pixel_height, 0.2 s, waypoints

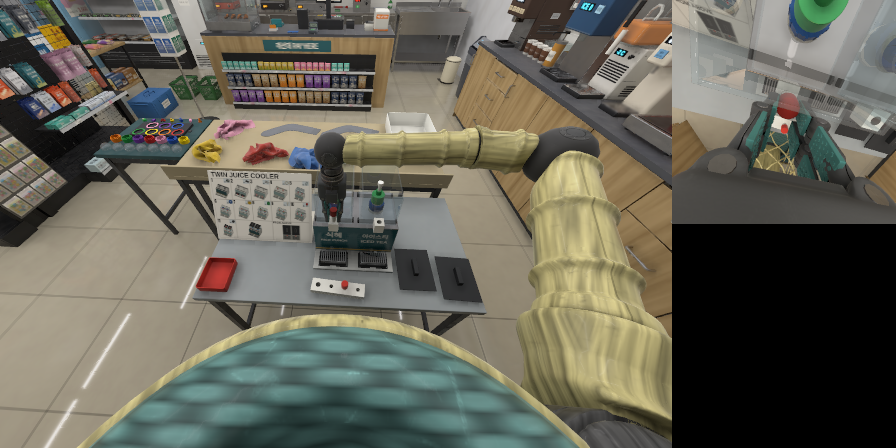R -9 546 498, 1 100 -1, 100 -1 -5, 24. Base. Head 1 50. Camera 819, 0 77 64, 100 0 0

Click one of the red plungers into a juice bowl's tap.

R332214265500500500490 B500500500
